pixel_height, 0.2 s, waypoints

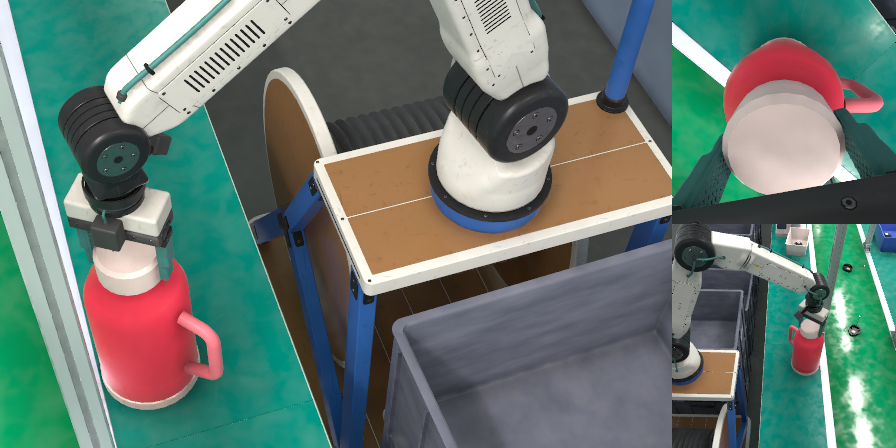R -223 1103 805, 0 100 0, 97 0 -26, 83. Camera 1357, 2 79 62, 100 -2 0

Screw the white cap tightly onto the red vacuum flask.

R128261251500599500490
